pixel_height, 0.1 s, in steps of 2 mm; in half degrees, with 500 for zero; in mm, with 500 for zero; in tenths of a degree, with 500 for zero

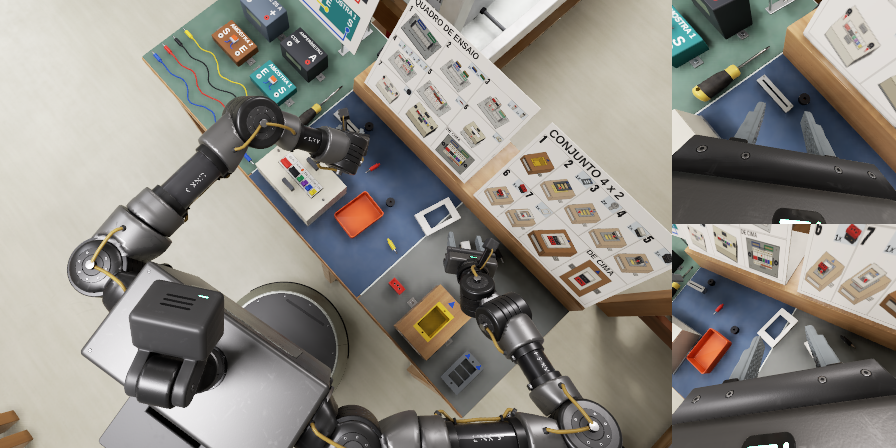R 320 1124 202, 11 71 70, 99 0 -15, 58. L 39 1208 528, 11 76 65, 98 2 -19, 51. Base. Camera 2184, 0 98 21, 100 0 0

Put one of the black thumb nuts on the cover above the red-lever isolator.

R463239530500500500500 L362121484498528498495
